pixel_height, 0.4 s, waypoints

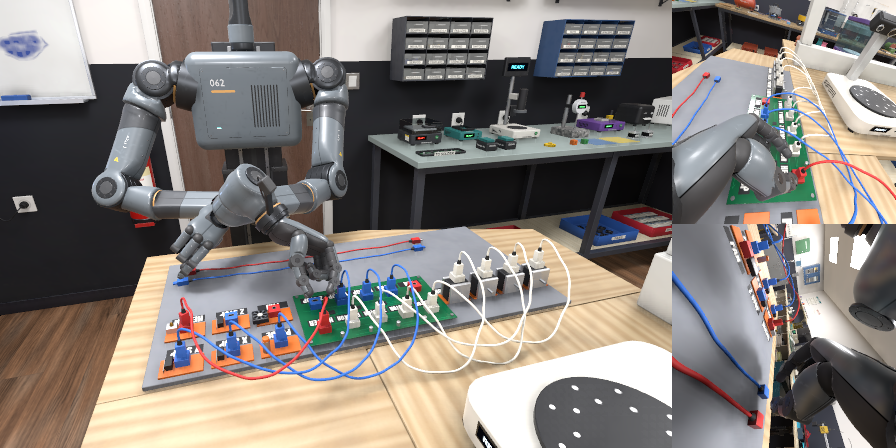R -313 397 676, -65 71 -27, 9 -28 -96, 10, tips 16 28 124, 25 65 125, 6 44 75, -13 40 66. L -32 367 554, 17 68 -71, -87 -25 -44, 10, tips 17 -27 124, 25 -65 125, 6 -44 75, -13 -40 67. Base. Camera 444, 0 41 91, 100 1 0

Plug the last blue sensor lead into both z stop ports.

R183266047500500500501t499500500i500500500m500500500r500500499 L318261106510518496501t500500500i500500500m500500500r500500500 B500500500
